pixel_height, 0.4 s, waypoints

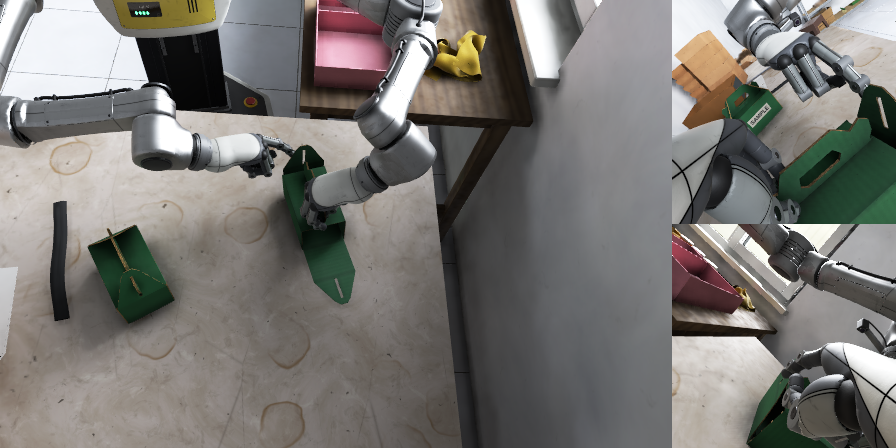R -65 858 584, 38 92 4, 87 -38 31, 0, tips 27 85 101, 31 118 131, 5 44 71, -11 41 64. L 52 851 493, -8 100 -2, 98 8 19, 0, tips 17 -43 133, 25 -58 135, 6 -55 136, -11 -52 131. Base. Camera 944, 8 87 48, 100 -9 0

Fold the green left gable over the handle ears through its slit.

R262172085t500500501i500500500m500500499r500500500 L322213090501500497501t494486495i498511496m500510495r500500500 B500500500
